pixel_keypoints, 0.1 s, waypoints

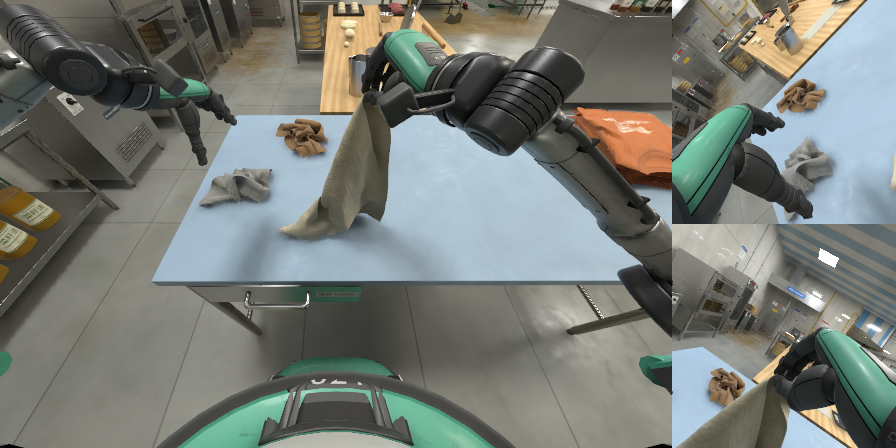R 57 -208 359, -32 -5 94, -20 -97 -12, 0, tips 17 46 121, 21 58 124, 4 56 124, -13 53 122, -27 56 109. L -236 -172 444, 4 46 89, -25 87 -43, 96, tips 15 12 123, 21 -102 126, 4 -106 125, -13 -107 121, -28 -105 102. Base. Head 0 48. Camera 1323, 0 -60 -80

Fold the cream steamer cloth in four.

R603165381544283424542257421t500506498i500494498m500498499r500501500l500501500 L340273497366402498394341498t500500500i500496498m500500500r500499500l500500500 B500500500 E497498
